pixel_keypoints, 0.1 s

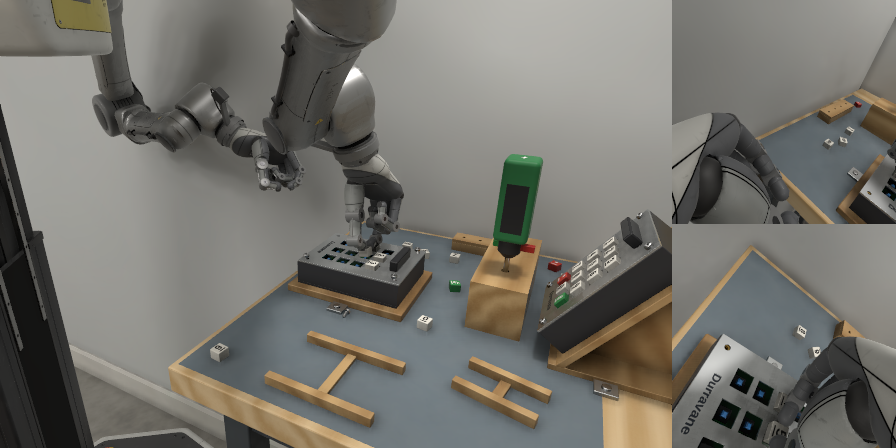R 48 37 694, -5 100 6, 61 -2 79, 3, tips 17 37 122, 19 63 123, 7 48 70, -11 46 62. L -97 -66 853, 32 88 -36, -85 10 -52, 3, tips 17 -36 122, 18 -65 124, 7 -47 81, -11 -44 71. Base. Camera 1230, 1 -93 -36

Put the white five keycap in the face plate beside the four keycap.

R537421483527538502533536497t501506498i500496498m500500501r500500500 L432370501442447499455446502t500501500i500500500m500500500r500500501 B500500500
